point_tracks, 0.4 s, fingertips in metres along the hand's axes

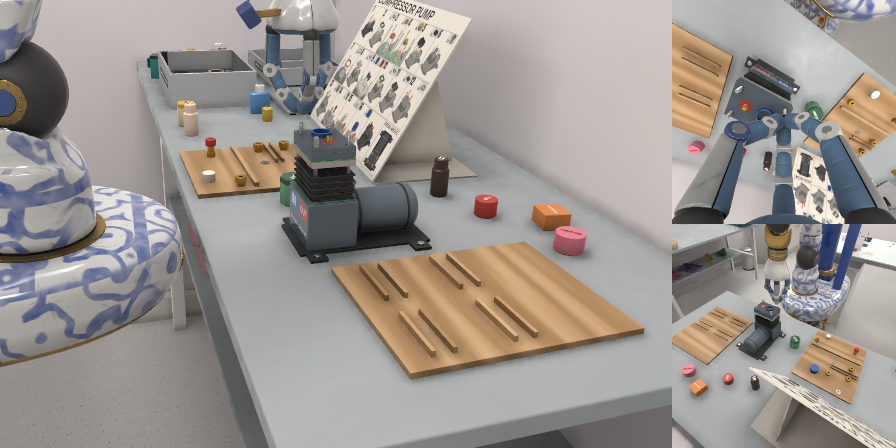R -45 -159 916, -3 92 39, -31 -38 87, 1, tips 0 -8 146, 7 4 147, -8 4 147. Base. Camera 406, 3 -92 -40
0: (301.6, 4.2, 0.868)
1: (302.9, 102.2, 0.907)
2: (298.6, 98.5, 0.924)
3 thumb: (0.000, -0.008, 0.146)
4 index: (0.007, 0.004, 0.147)
5 middle: (-0.008, 0.004, 0.147)
base: (0.000, 0.000, 0.000)

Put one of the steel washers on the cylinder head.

0: (300.2, 9.9, 0.873)
1: (301.5, 107.1, 0.911)
2: (297.4, 103.5, 0.929)
3 thumb: (0.000, 0.000, 0.142)
4 index: (-0.005, -0.003, 0.139)
5 middle: (0.004, -0.002, 0.140)
